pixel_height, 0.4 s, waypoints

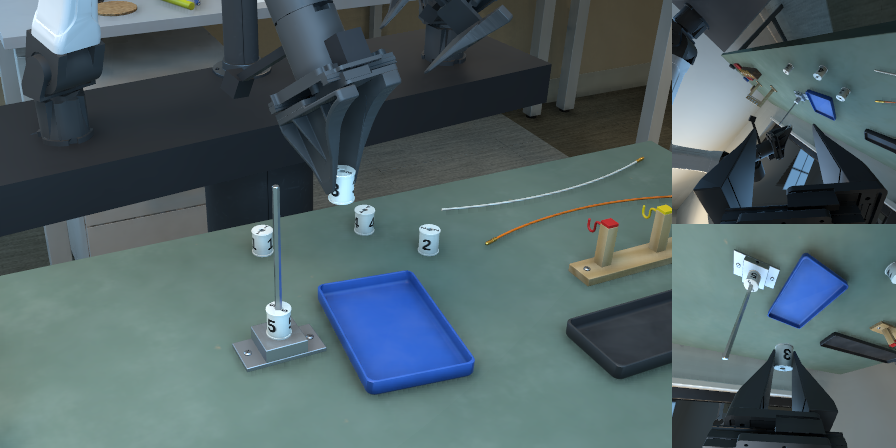R 6 381 754, 38 82 -43, 75 0 66, 23. L 95 358 1075, -55 43 -72, 73 67 -16, 75. Camera 555, 1 50 87, 100 -1 0

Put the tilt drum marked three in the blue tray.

R366255077501499503490
